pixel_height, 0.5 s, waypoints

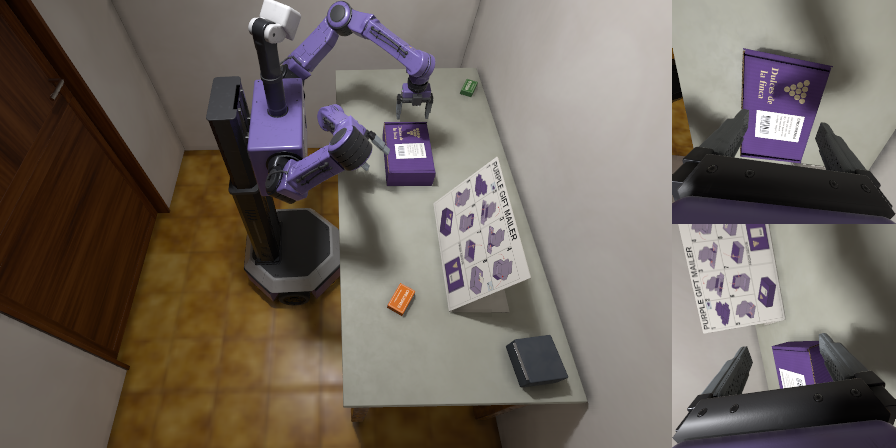R 127 1012 908, 74 58 -35, -62 79 1, 94. L 272 995 1108, 3 100 0, 100 -3 -1, 94. Base. Camera 1193, -1 85 53, 100 1 0

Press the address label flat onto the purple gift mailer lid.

R375158181499500500500 L412113198500500501500 B500500500
